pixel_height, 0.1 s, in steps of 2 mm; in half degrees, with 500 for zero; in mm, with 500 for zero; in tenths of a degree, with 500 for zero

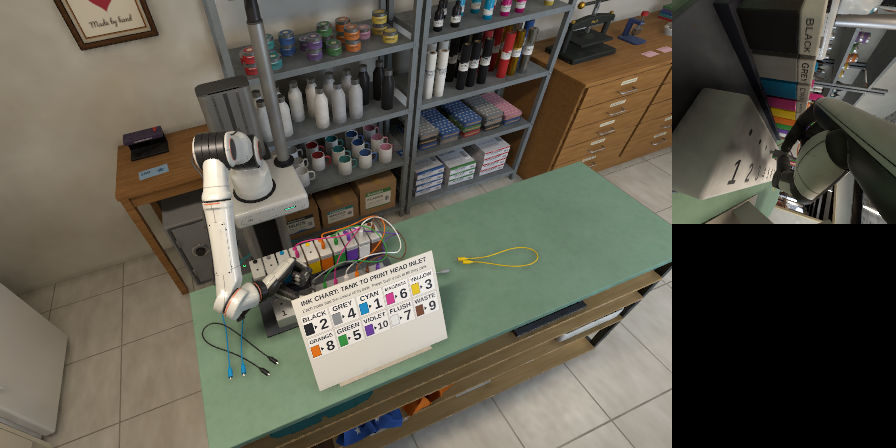R -138 1024 685, 85 53 -1, 3 -3 100, 0, tips 24 53 155, 26 80 157, 9 64 89, -14 61 79, -31 59 72. Base. Camera 1960, -5 73 69, 100 7 0

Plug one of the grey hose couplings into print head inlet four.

R314289465500500500501t504522488i504478485m500500500r500500500l501499501 B500500500
